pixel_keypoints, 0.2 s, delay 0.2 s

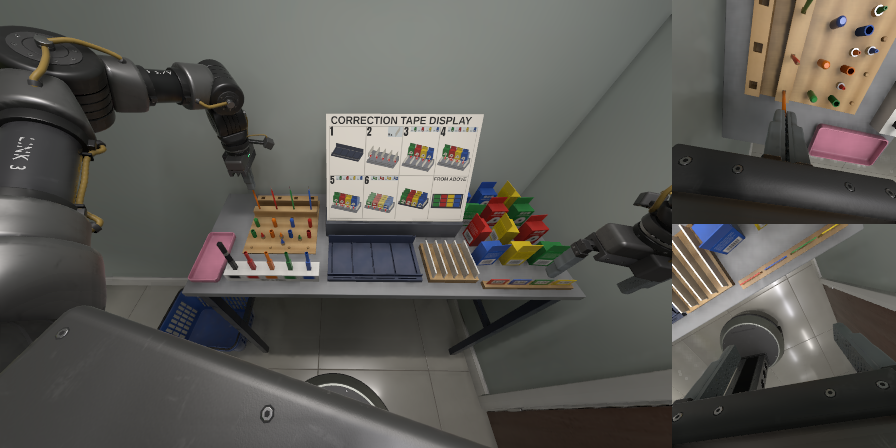R 478 102 422, 0 65 76, 96 21 -18, 110. L -267 -123 706, 0 65 76, -1 76 -65, 1. Camera 597, 0 -65 -76

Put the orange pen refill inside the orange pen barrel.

R820523499712567499792592499 L395364386409427405411422398
